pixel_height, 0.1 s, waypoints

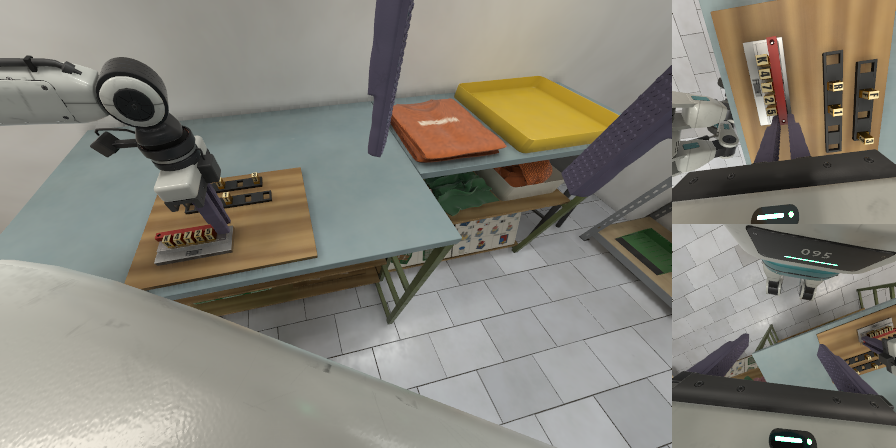R 100 96 138, 0 100 0, -95 0 31, 128. L -240 377 288, 0 100 0, -22 0 98, 14. Base. Camera 430, 0 79 61, 100 0 0

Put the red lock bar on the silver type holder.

R474151333 L222223051500500500510 B500500500
